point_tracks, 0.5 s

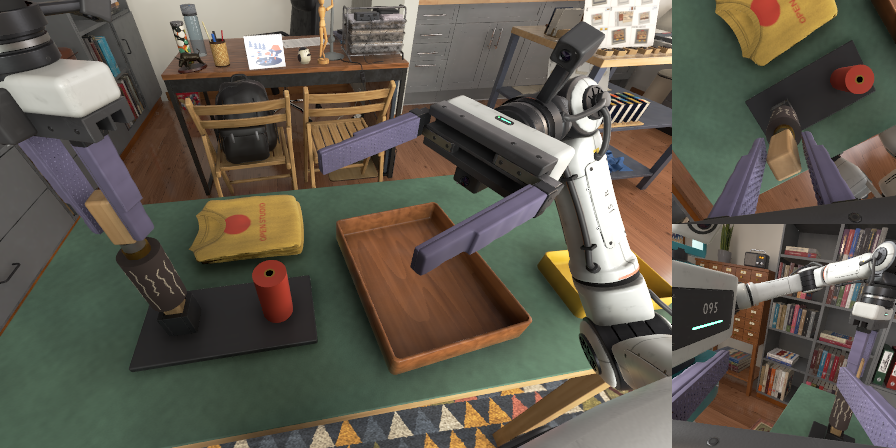R 31 -21 257, -86 40 -32, -51 -62 60, 128. L -246 -1 345, 0 73 69, 98 14 -15, 42. Base. Head -22 43. Camera 471, 0 -73 -69
0: (472.1, 151.9, 0.295)
1: (433.1, 258.2, 0.212)
2: (327.5, 155.7, 0.301)
10: (50.3, 120.7, 0.263)
11: (142.6, 225.8, 0.340)
12: (94.8, 218.1, 0.350)
base: (0.000, 0.000, 0.000)
head: (-0.379, 0.756)

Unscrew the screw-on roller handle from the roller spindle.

10: (49.8, 120.6, 0.262)
11: (113.0, 241.0, 0.323)
12: (122.6, 205.3, 0.366)
